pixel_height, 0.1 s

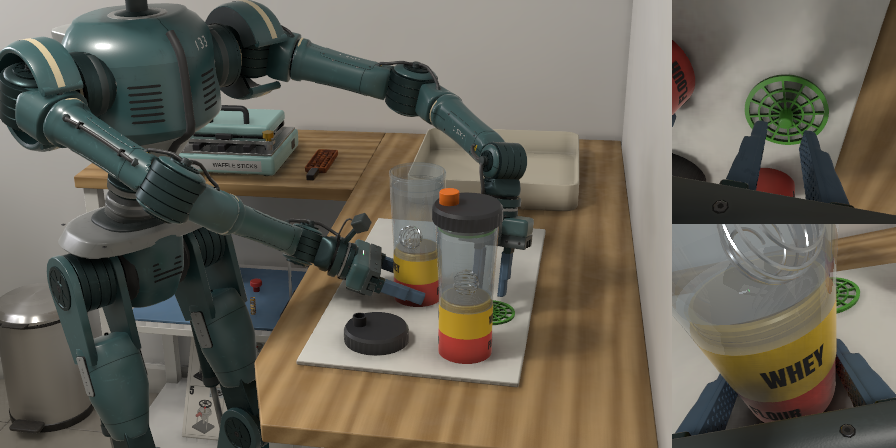R 115 769 1601, 93 38 -5, -5 0 -100, 77. L 232 743 1535, -11 97 -22, 91 0 -42, 30. Base. Camera 799, -1 38 93, 100 3 0

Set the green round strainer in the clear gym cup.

R415284031500500500496 L489296038 B500500500
